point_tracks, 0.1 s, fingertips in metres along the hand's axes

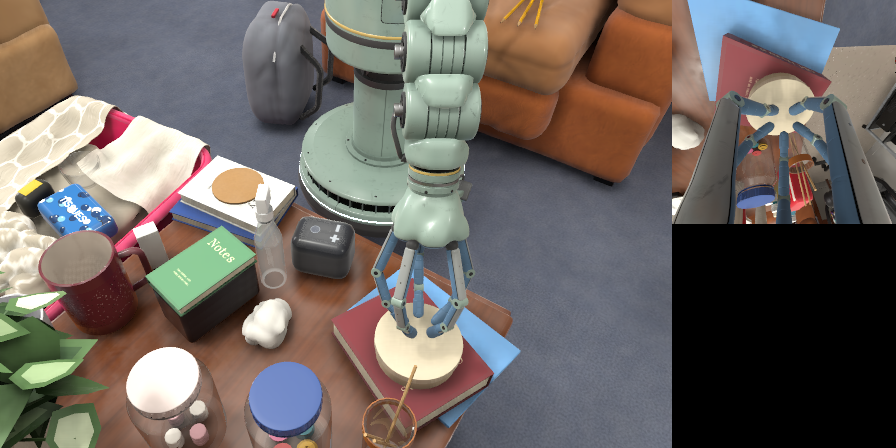R 113 131 721, 0 89 45, -2 45 -89, 31, tips 0 -23 190, 21 -7 191, 12 16 190, -13 18 190, -21 -7 191. Camera 734, 0 -67 -74
0: (426.6, 242.5, 0.667)
1: (417.4, 309.7, 0.743)
2: (422.1, 333.1, 0.698)
3 thumb: (0.000, -0.023, 0.190)
4 index: (0.021, -0.007, 0.191)
5 middle: (0.012, 0.016, 0.190)
6 ring: (-0.013, 0.018, 0.190)
7 little: (-0.021, -0.007, 0.191)

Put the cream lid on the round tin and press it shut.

0: (430.4, 216.3, 0.657)
1: (417.9, 275.6, 0.763)
2: (430.2, 327.3, 0.652)
3 thumb: (0.000, -0.057, 0.191)
4 index: (0.055, -0.018, 0.192)
5 middle: (0.034, 0.047, 0.192)
6 ring: (-0.034, 0.047, 0.192)
7 little: (-0.055, -0.018, 0.192)
